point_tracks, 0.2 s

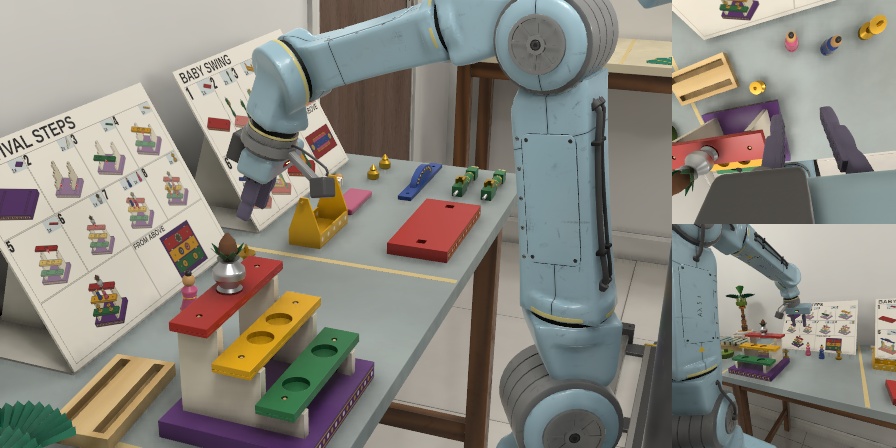R -112 -20 1205, -32 83 46, 37 -34 86, 36. Camera 617, 0 -93 -37
0: (273.4, 124.6, 1.149)
1: (235.9, 215.0, 1.181)
2: (256.2, 200.5, 1.229)

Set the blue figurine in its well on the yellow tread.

0: (268.7, 141.6, 1.208)
1: (232.9, 227.1, 1.239)
2: (252.5, 212.7, 1.288)
